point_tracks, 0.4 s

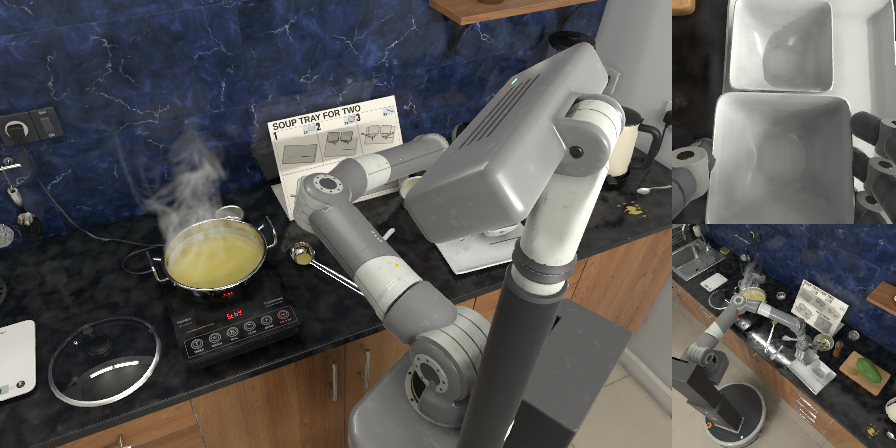R 354 -19 1530, 45 58 68, 29 63 -73, 95, tips 0 -63 176, 30 59 178, 0 56 178, -30 51 179. Base. Camera 1086, -1 -75 -66
0: (447.1, 190.0, 1.449)
1: (451.1, 204.2, 1.572)
2: (469.5, 229.3, 1.489)
3: (0.000, -0.063, 0.176)
4: (0.030, 0.059, 0.178)
5: (0.000, 0.056, 0.178)
6: (-0.030, 0.051, 0.179)
base: (0.000, 0.000, 0.000)

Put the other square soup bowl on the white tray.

0: (445.9, 198.8, 1.470)
1: (451.1, 213.7, 1.587)
2: (466.8, 235.6, 1.515)
3: (0.000, -0.050, 0.176)
4: (0.030, 0.047, 0.178)
5: (0.000, 0.046, 0.178)
6: (-0.030, 0.046, 0.178)
